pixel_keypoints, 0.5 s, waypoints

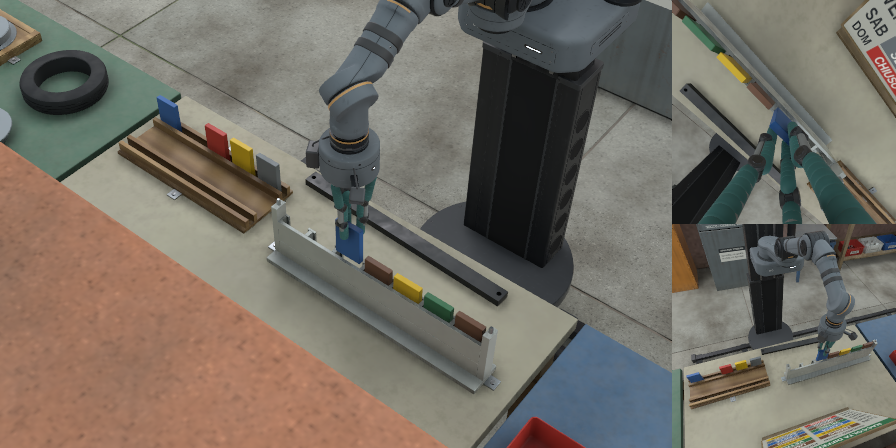R 26 5 1747, 2 70 71, -64 56 -53, 19. Base. Camera 2254, -2 -69 -73

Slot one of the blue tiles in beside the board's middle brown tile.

R514441509519506508507522510 B500500500
